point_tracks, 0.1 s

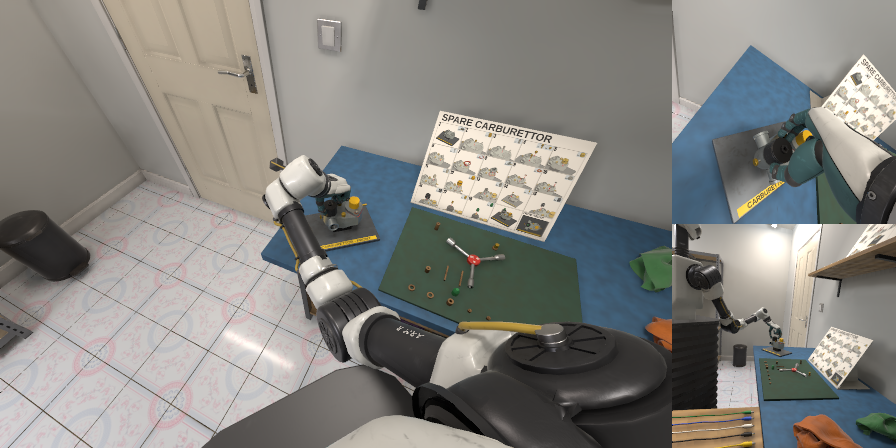R -17 -54 800, 3 62 79, 57 -66 49, 42, tips 15 18 124, 24 75 125, 6 75 126, -10 40 65, -22 39 60. Base. Head -26 49. Camera 694, 0 -65 -76
0: (327.1, 172.2, 0.706)
1: (322.7, 210.9, 0.785)
2: (335.3, 197.4, 0.816)
3: (0.015, 0.018, 0.124)
4: (0.024, 0.075, 0.125)
5: (0.006, 0.075, 0.126)
6: (-0.010, 0.040, 0.065)
7: (-0.022, 0.039, 0.060)
base: (0.000, 0.000, 0.000)
head: (-0.448, 0.851)

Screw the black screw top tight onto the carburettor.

0: (327.2, 172.4, 0.706)
1: (323.2, 211.2, 0.785)
2: (334.9, 197.2, 0.816)
3: (0.014, 0.019, 0.124)
4: (0.024, 0.076, 0.125)
6: (-0.010, 0.041, 0.066)
7: (-0.021, 0.039, 0.059)
head: (-0.446, 0.851)
